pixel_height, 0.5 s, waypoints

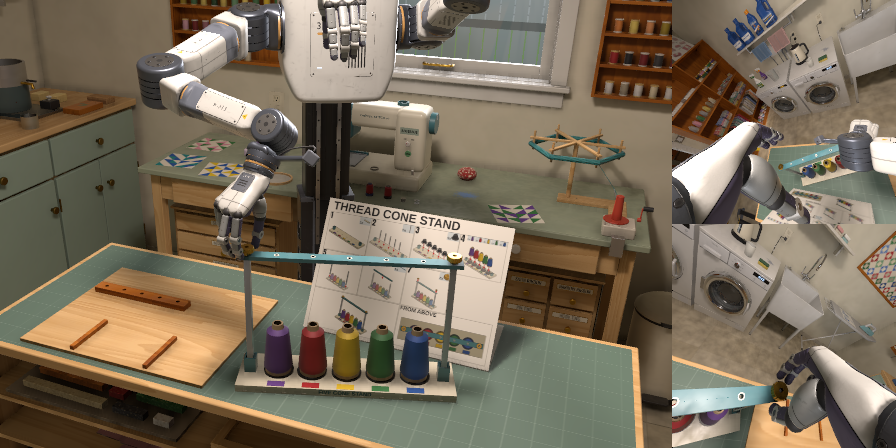R -157 550 1138, -1 100 0, -58 0 -82, 35, tips 15 21 124, 24 72 126, 6 72 125, -10 40 66, -22 39 59. L -3 205 1265, 0 100 0, -17 0 99, 96, tips 15 12 123, 21 -106 124, 4 -106 125, -13 -107 122, -28 -104 102. Base. Camera 840, 1 40 92, 100 -2 0

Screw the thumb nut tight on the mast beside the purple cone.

R245246290501390500499t500500500i500500500m500500500r500500500l500500499 L332047635 B500501500
